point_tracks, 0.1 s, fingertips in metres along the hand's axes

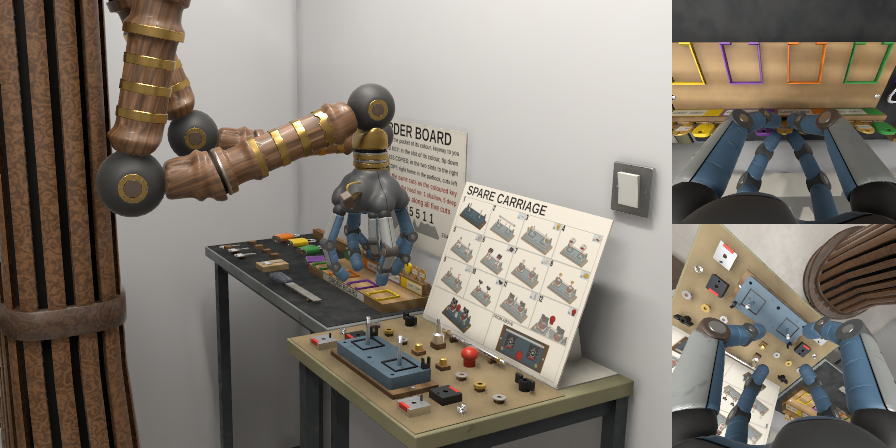R 59 78 1488, 0 97 23, -38 -21 90, 78, tips 0 -49 179, 49 0 179, 0 48 179, -48 0 179. L 108 68 2008, 6 96 27, -95 -3 30, 20, tips 0 20 179, 19 0 178, 0 -20 178, -20 0 179. Base. Camera 598, 0 -97 -23
0: (369.1, 200.8, 1.461)
1: (380.3, 274.7, 1.444)
2: (357.1, 260.4, 1.532)
3 thumb: (0.000, -0.049, 0.179)
4 index: (0.049, 0.000, 0.179)
5 middle: (0.000, 0.048, 0.179)
6 ring: (-0.048, 0.000, 0.179)
10: (377.9, 202.8, 1.976)
11: (372.0, 251.2, 2.014)
12: (388.3, 251.8, 2.002)
13 thumb: (0.000, 0.020, 0.179)
14 index: (0.019, 0.000, 0.178)
15 middle: (0.000, -0.020, 0.178)
16 ring: (-0.020, 0.000, 0.179)
base: (0.000, 0.000, 0.000)

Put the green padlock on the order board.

0: (369.1, 200.8, 1.461)
1: (380.5, 274.8, 1.444)
2: (357.1, 260.4, 1.532)
5 middle: (0.000, 0.049, 0.179)
10: (377.5, 199.3, 1.975)
11: (371.6, 247.8, 2.014)
12: (388.0, 248.4, 2.001)
13 thumb: (0.000, 0.020, 0.178)
15 middle: (0.000, -0.019, 0.178)
16 ring: (-0.020, 0.000, 0.178)
